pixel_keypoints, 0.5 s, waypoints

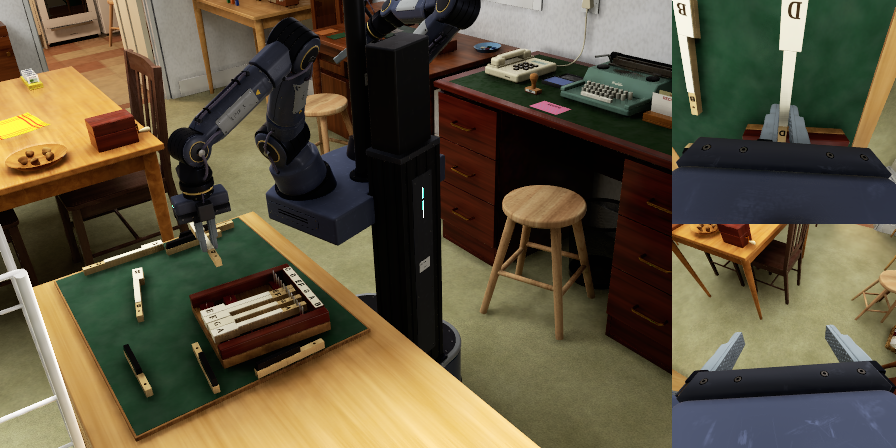R 35 -540 2217, -62 35 70, 48 -53 70, 110. L -272 43 1507, 9 87 48, 90 -27 33, 12. Base. Camera 844, -9 -87 -48

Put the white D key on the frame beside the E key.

L379465474391538477386544474 B500500500
